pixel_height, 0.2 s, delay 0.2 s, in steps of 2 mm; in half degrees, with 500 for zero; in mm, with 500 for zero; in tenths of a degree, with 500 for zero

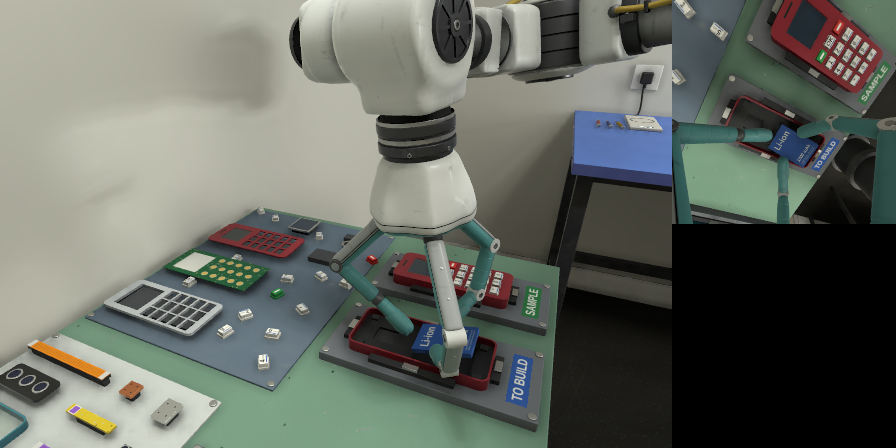R 92 300 337, 14 99 -2, 89 -13 -45, 38, tips 0 -23 166, 24 12 167, -24 12 167. Base. Camera 1105, 0 43 90, 100 1 0

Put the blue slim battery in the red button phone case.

R429360400500500500485t500500500i496499499m504499499
